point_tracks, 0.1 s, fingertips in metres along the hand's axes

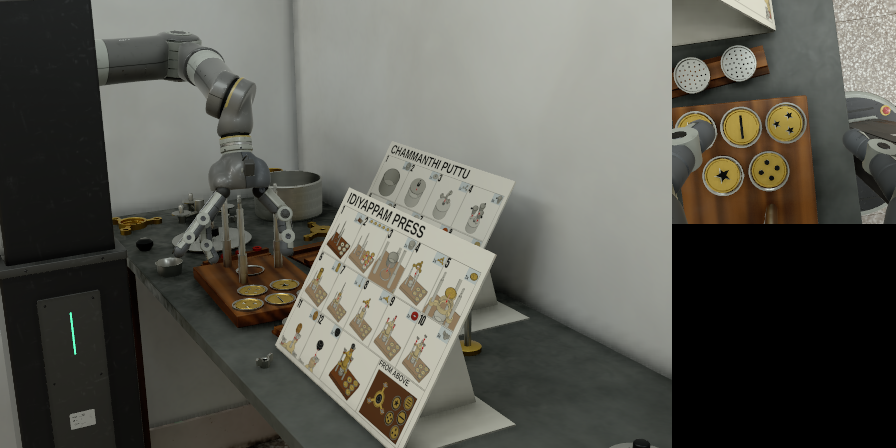R -162 45 1683, 11 99 -5, -96 9 -25, 112, tips 0 -73 176, 30 123 159, 0 63 178, -30 121 161. Base. Camera 1437, -3 -96 -29
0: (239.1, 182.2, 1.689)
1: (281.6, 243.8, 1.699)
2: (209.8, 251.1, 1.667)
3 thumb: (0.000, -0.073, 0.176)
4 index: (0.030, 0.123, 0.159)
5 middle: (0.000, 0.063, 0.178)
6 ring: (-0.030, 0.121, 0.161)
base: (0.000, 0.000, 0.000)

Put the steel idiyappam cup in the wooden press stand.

0: (241.5, 170.1, 1.697)
1: (278.4, 232.2, 1.708)
2: (216.5, 237.8, 1.677)
3 thumb: (0.000, -0.065, 0.175)
4 index: (0.030, 0.125, 0.157)
5 middle: (0.000, 0.051, 0.178)
6 ring: (-0.030, 0.125, 0.157)
